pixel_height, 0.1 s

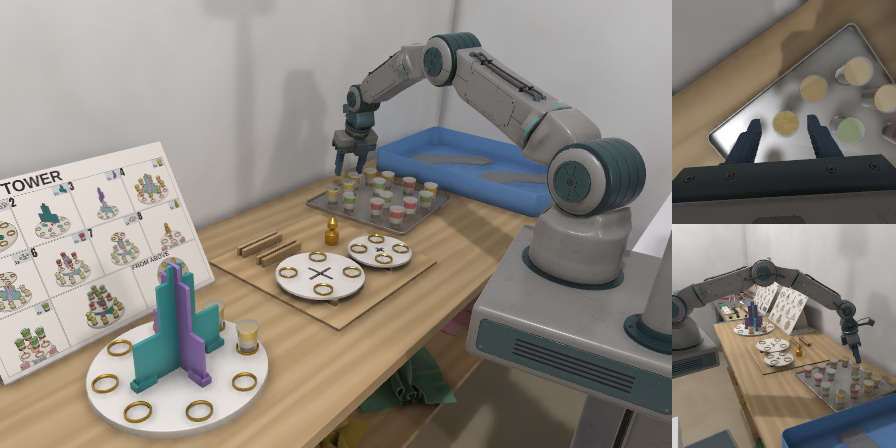R 67 546 1509, -10 96 26, 91 -1 41, 54. Camera 630, 3 43 90, 100 -6 0

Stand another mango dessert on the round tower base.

R348169081501500500500
